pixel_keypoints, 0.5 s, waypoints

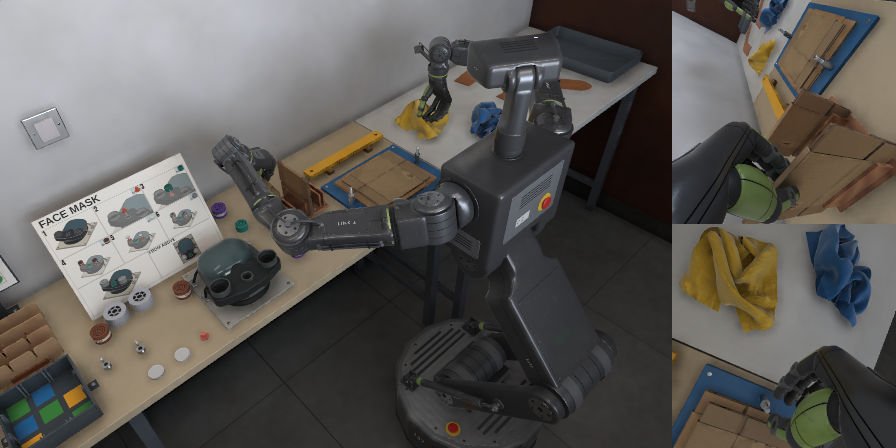R 288 -359 1749, -48 81 34, 72 14 68, 16, tips 15 31 125, 21 62 126, 4 62 125, -12 63 122, -28 65 109. L -217 -126 1548, -17 50 85, -76 48 -44, 3, tips 15 -35 124, 20 -54 126, 5 -54 125, -12 -54 122, -28 -51 110. Base. Camera 1128, -7 -73 -69

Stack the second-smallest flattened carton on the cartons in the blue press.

R606287500582333498590339502t500500500i500500500m500500501r500500500l500500500 L434367461427408465431404463t502481493i499511496m500505498r500502499l500499500
